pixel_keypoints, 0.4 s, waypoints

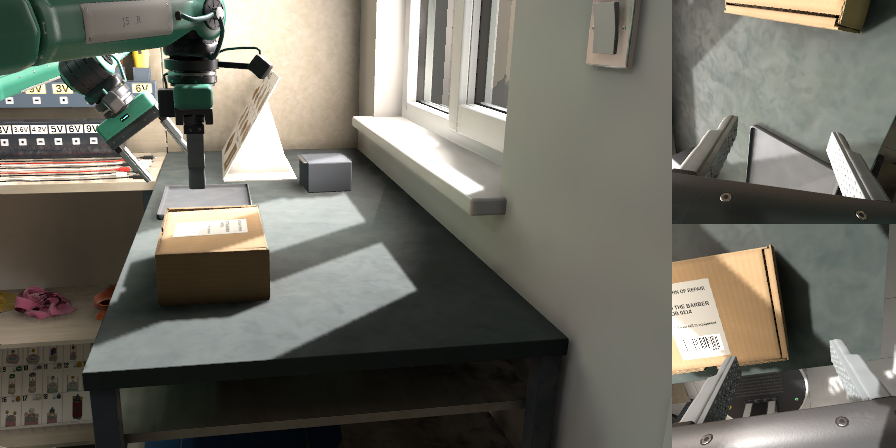R -191 -71 910, -2 96 29, 21 29 -94, 80. L -317 -117 1234, 56 74 37, -81 58 6, 80. Base. Camera 394, 1 -96 -29

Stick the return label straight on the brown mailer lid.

R358286495361408496361431495 L299306536311406533357369536 B500500500
